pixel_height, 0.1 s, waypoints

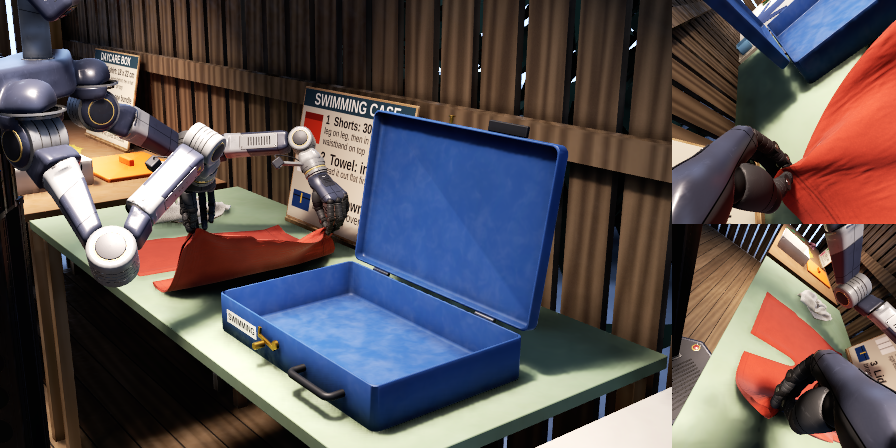R -320 534 1815, 0 100 2, -34 -2 94, 0, tips 14 54 118, 23 46 122, 4 59 126, -13 50 122, -28 52 109. L -31 628 2117, 0 100 0, -64 0 76, 0, tips 17 -50 119, 22 -61 126, 4 -55 125, -12 -51 122, -28 -52 109. Base. Camera 716, 0 28 96, 100 1 0

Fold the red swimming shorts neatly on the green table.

R182205223502503501500t506520486i497490494m501486494r500501500l500502500 L324221102500502500500t503476485i498525489m501510495r500499500l500500500 B500500500
